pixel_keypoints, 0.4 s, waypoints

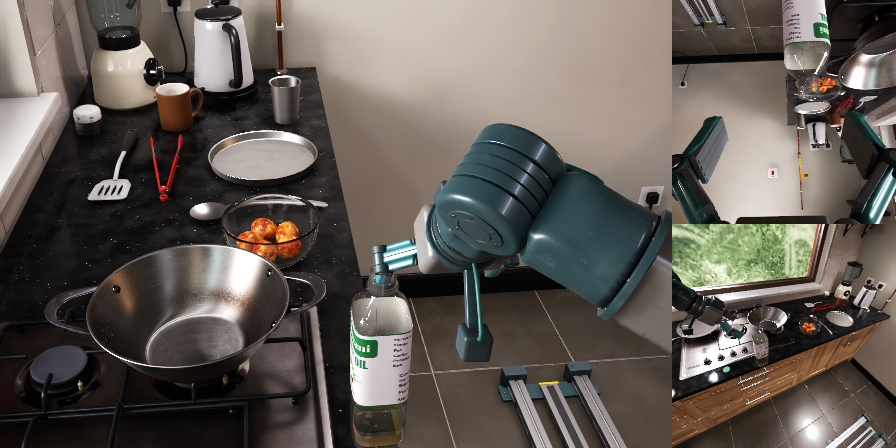R 99 44 737, -7 30 95, -99 6 -9, 96. Camera 751, 0 -85 -53

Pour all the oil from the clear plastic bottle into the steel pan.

R599725539626679540518692540
